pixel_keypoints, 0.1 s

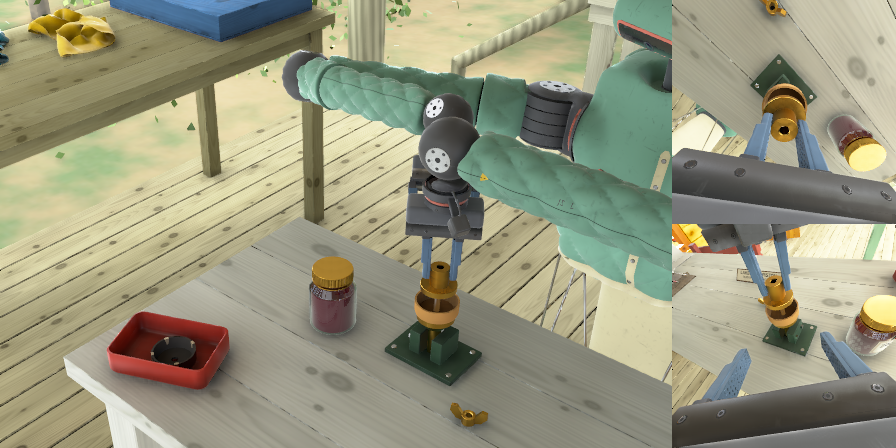R 176 3 1380, -11 91 -40, -99 -7 11, 89. L 160 70 1272, 0 85 53, -99 -7 11, 30. Camera 902, 0 -85 -53

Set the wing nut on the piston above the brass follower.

R608407500637505500572498500 L607482507595580506609580508
